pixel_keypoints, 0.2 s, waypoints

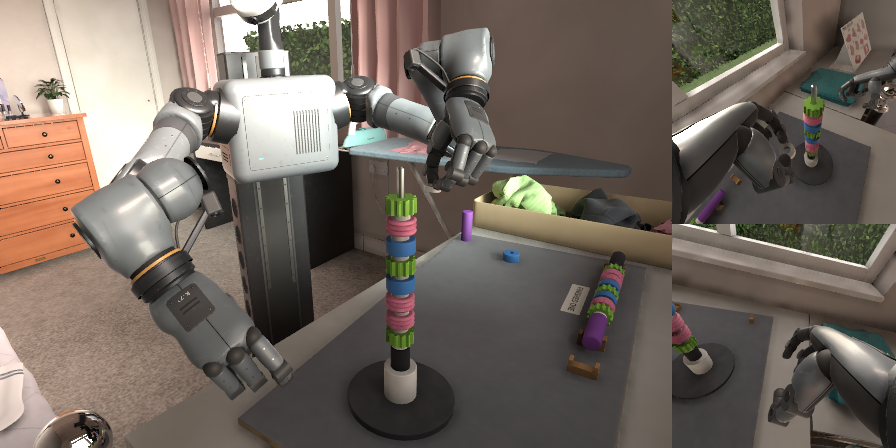R -85 164 490, 32 73 60, 60 33 -73, 30, tips 17 14 108, 27 78 109, 6 44 74, -13 40 67. L 145 -52 626, -38 88 29, -26 -40 88, 7, tips 17 -29 108, 25 -61 109, 6 -45 65, -13 -42 58. Base. Camera 489, -5 -94 -34

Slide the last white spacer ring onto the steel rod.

R372615500414695500435733500t500499500i500500500m500501500r500500500 L633294422589421419597427427t501493497i499506496m500500499r500500499 B500500500
